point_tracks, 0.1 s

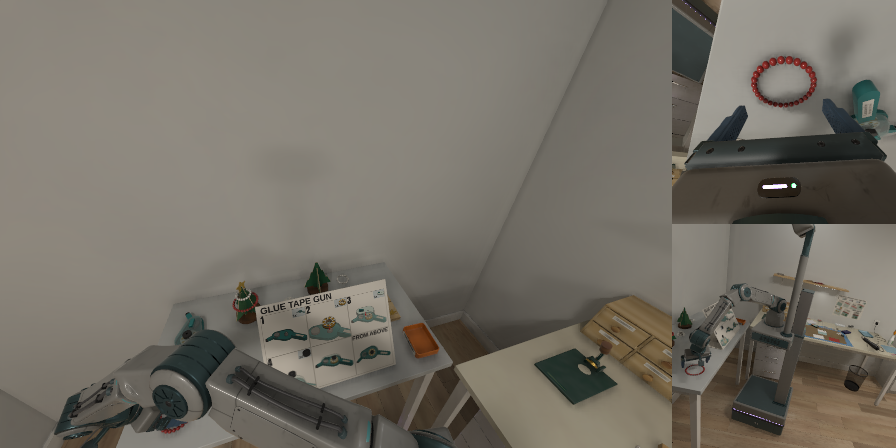R -462 513 638, 24 57 79, -84 -28 46, 110. Base. Camera 823, 0 -85 -53
0: (132.9, 406.3, 0.544)
1: (185.1, 418.5, 0.609)
2: (161.8, 388.9, 0.668)
base: (0.000, 0.000, 0.000)

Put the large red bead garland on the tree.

0: (133.4, 408.4, 0.546)
1: (185.2, 420.5, 0.611)
2: (161.9, 390.8, 0.670)
